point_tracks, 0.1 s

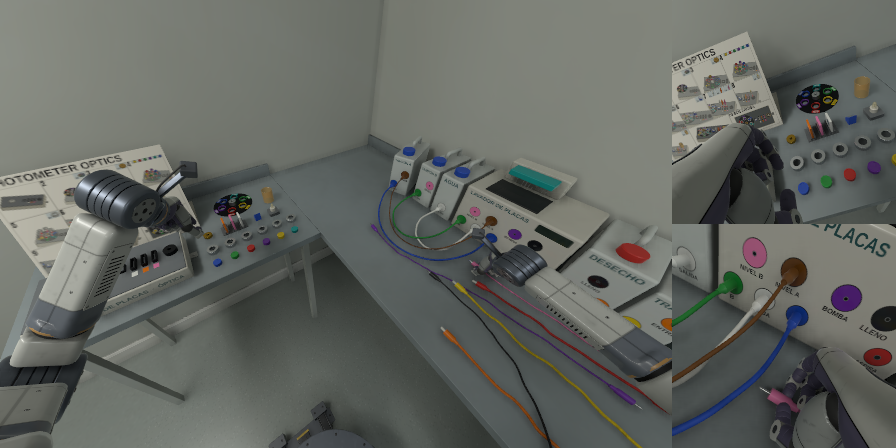R 442 143 705, -18 54 82, 79 -41 45, 0, tips 19 38 105, 18 59 107, 7 43 67, -10 40 60, -21 40 54. L -340 12 553, 22 57 79, 67 50 -54, 13, tips 17 -27 106, 17 -67 108, 7 -43 74, -10 -40 66, -22 -39 60. Base. Head 0 43. Camera 581, 0 -73 -68
0: (506.1, 251.7, 0.607)
1: (473.7, 270.0, 0.701)
2: (477.0, 266.8, 0.710)
3: (0.019, 0.038, 0.105)
4: (0.018, 0.059, 0.107)
5: (0.007, 0.043, 0.067)
6: (-0.010, 0.040, 0.060)
7: (-0.021, 0.040, 0.054)
10: (155.5, 195.5, 0.458)
11: (199.3, 231.2, 0.544)
12: (194.9, 224.4, 0.562)
13: (0.017, -0.027, 0.106)
14: (0.017, -0.067, 0.108)
15: (0.007, -0.043, 0.074)
16: (-0.010, -0.040, 0.066)
17: (-0.022, -0.039, 0.060)
base: (0.000, 0.000, 0.000)
head: (0.000, 0.750)

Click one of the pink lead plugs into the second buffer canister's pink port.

0: (508.3, 249.5, 0.599)
1: (475.3, 268.4, 0.693)
2: (478.5, 265.2, 0.702)
3: (0.023, 0.064, 0.084)
4: (0.025, 0.031, 0.084)
5: (0.007, 0.043, 0.065)
6: (-0.010, 0.041, 0.057)
7: (-0.021, 0.041, 0.052)
10: (155.8, 195.5, 0.458)
11: (199.6, 231.4, 0.544)
12: (195.1, 224.4, 0.562)
14: (0.018, -0.067, 0.107)
15: (0.007, -0.044, 0.074)
17: (-0.021, -0.039, 0.060)
